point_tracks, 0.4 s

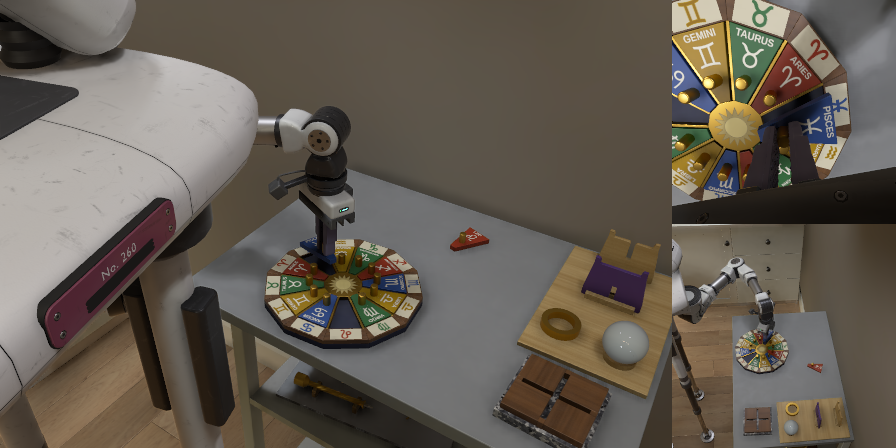R -18 38 1119, -1 83 56, -52 -48 70, 11. Base. Camera 1609, 1 -82 -57
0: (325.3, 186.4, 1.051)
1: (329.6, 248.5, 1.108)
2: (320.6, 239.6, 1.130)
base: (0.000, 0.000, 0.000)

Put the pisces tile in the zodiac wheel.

0: (325.3, 200.9, 1.067)
1: (328.0, 259.9, 1.128)
2: (322.2, 254.0, 1.142)
